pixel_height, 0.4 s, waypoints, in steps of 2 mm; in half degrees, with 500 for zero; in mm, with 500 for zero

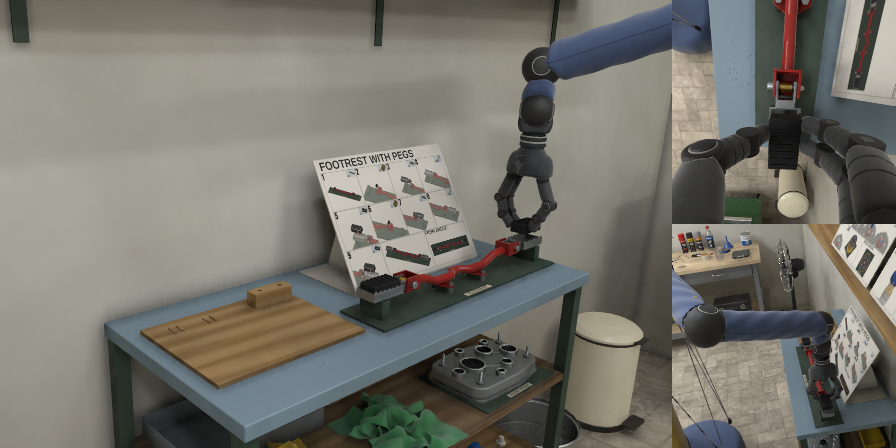R 463 429 1557, -1 100 -1, -69 0 73, 35, tips 0 -28 176, 15 29 178, -15 29 178. Camera 1370, 1 28 96, 100 -3 0

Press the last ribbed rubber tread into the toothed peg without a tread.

R523220469501500500485t500512496i500491498m500491497
